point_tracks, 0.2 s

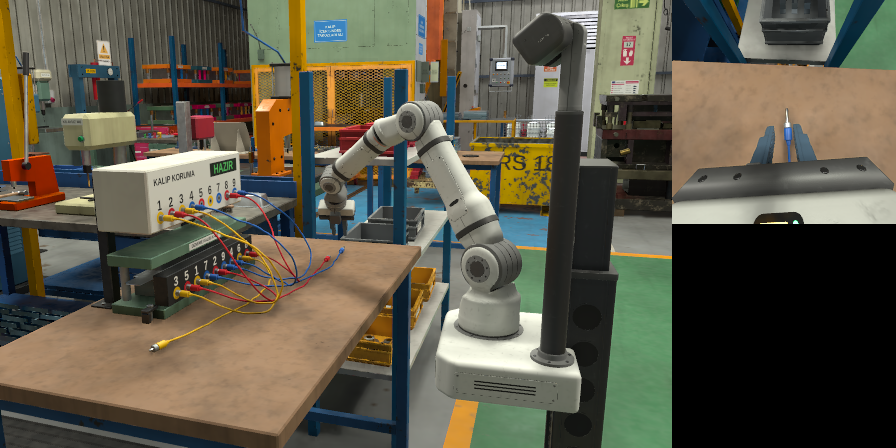R 12 24 1941, 9 70 70, 99 3 -16, 26. Base. Camera 1381, -1 -98 -22
0: (335.2, 203.4, 1.857)
1: (331.8, 230.0, 1.945)
2: (345.6, 230.4, 1.938)
base: (0.000, 0.000, 0.000)

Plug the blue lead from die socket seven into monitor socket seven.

0: (335.3, 203.6, 1.857)
1: (331.8, 230.2, 1.945)
2: (345.6, 230.6, 1.938)
